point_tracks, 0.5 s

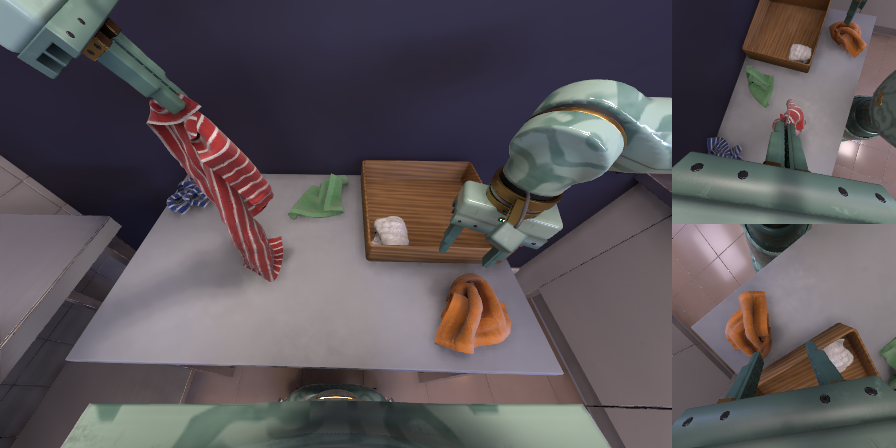R 220 47 378, -3 64 77, -92 -32 23, 60. L -199 -153 272, 40 37 84, 8 90 -44, 2. Base. Head 0 52. Camera 1337, 0 -62 -79
0: (510.7, 200.1, 0.285)
1: (491.0, 259.3, 0.369)
2: (441.3, 242.9, 0.387)
10: (11.4, -35.0, 0.171)
11: (168.9, 103.1, 0.267)
12: (173.2, 91.1, 0.276)
base: (0.000, 0.000, 0.000)
head: (0.000, 0.908)

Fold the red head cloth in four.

0: (483.7, 187.3, 0.304)
1: (457.6, 255.7, 0.376)
2: (416.7, 230.7, 0.398)
10: (12.2, -34.4, 0.172)
11: (169.3, 102.8, 0.267)
12: (173.3, 91.6, 0.277)
head: (0.002, 0.907)
